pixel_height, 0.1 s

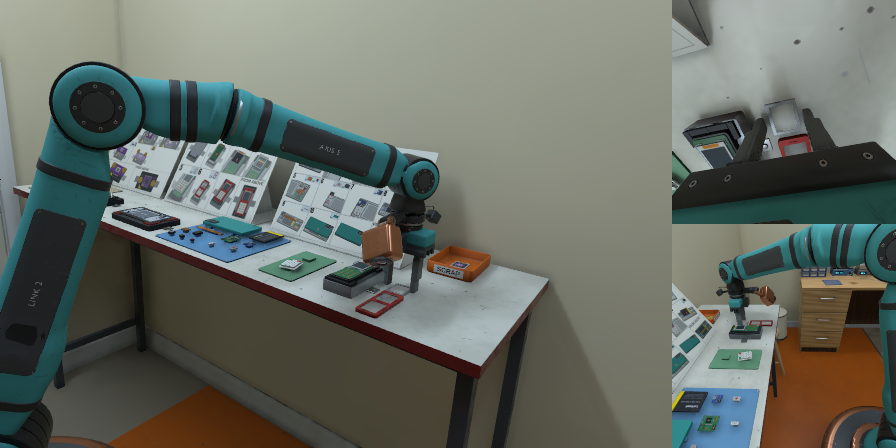R 158 373 895, 0 100 0, 81 0 -59, 51. Base. Camera 392, 2 27 96, 100 -6 0

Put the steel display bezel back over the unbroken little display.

R400284013 B500500500
